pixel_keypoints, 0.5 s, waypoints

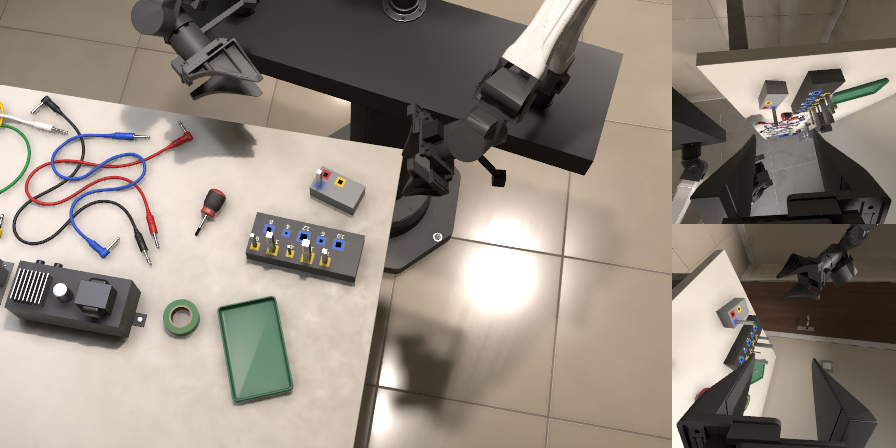R -135 -239 1442, 64 77 -6, 10 -15 -98, 75. L 124 -87 1456, -80 26 54, -4 88 -47, 75. Camera 1461, 0 -37 -93

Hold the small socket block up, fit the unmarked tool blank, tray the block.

R374228483411328484437281502 L595463515530489532553422523
